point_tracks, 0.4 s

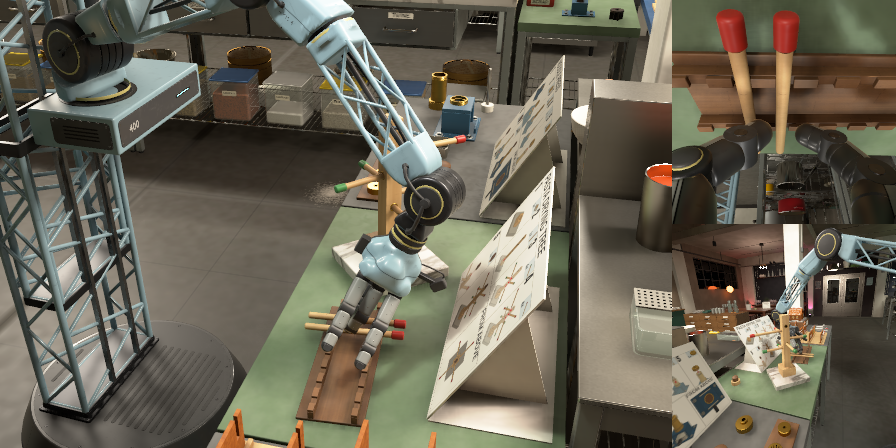R 33 163 1329, -45 75 48, -19 45 -87, 20, tips 0 -23 176, 30 125 157, 0 21 178, -30 122 160. Camera 872, -2 -86 -50
0: (386.5, 266.2, 1.271)
1: (355.7, 309.0, 1.346)
2: (351.7, 321.5, 1.311)
3: (0.000, -0.023, 0.176)
4: (0.030, 0.125, 0.157)
5: (0.000, 0.021, 0.178)
6: (-0.030, 0.122, 0.160)

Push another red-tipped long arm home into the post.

0: (386.3, 276.4, 1.281)
1: (355.1, 320.1, 1.352)
2: (352.3, 329.3, 1.326)
3: (0.000, -0.016, 0.174)
4: (0.030, 0.124, 0.158)
5: (0.000, 0.014, 0.176)
6: (-0.030, 0.124, 0.158)
